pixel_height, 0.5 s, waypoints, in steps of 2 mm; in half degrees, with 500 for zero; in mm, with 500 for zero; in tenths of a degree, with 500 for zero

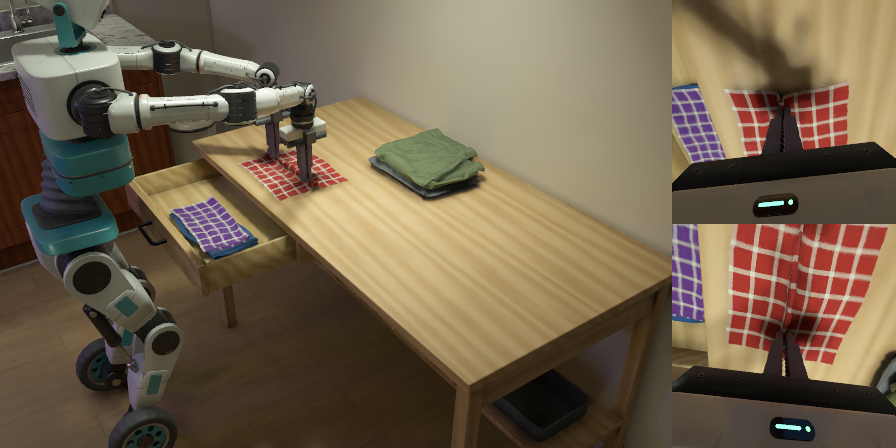R -111 941 1789, 0 100 0, 83 0 56, 5. L -215 941 1946, 0 100 0, 83 0 56, 3. Base. Camera 1771, -1 53 85, 100 2 0

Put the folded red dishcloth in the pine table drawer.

R302161440500501501495 L270139440498501499503 B500500500
